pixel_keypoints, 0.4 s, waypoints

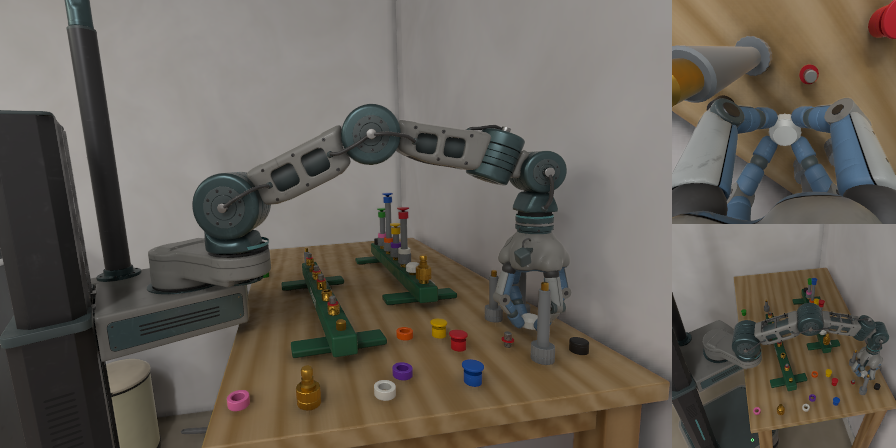R 354 168 673, 5 99 16, -15 -15 98, 30, tips 0 -23 157, 24 0 157, 0 26 157, -25 0 157. Base. Camera 1150, -6 -99 -16

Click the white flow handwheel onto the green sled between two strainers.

R671474517675574528664567506t500509496i485500493m500485494r515500494
